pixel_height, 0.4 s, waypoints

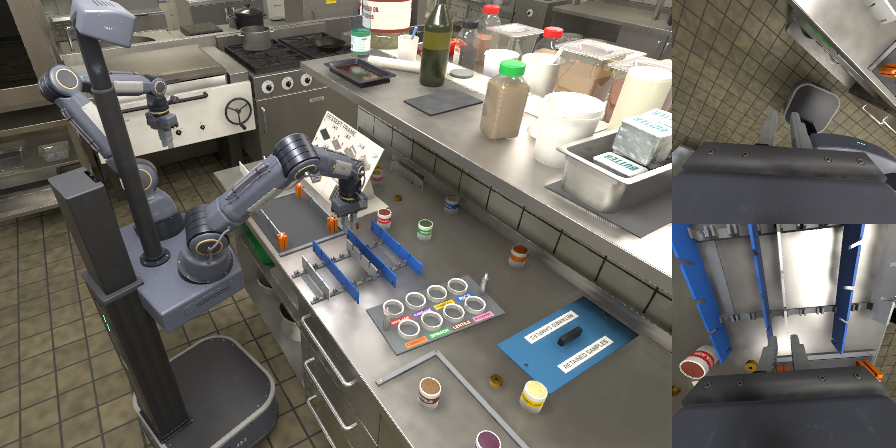R 39 904 1221, 0 100 1, -87 0 -50, 18. L -635 758 1557, 0 100 0, 88 0 -47, 18. Base. Camera 1009, 0 59 81, 100 0 0

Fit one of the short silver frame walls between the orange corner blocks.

R361241104500500500500 L167143250 B500500500
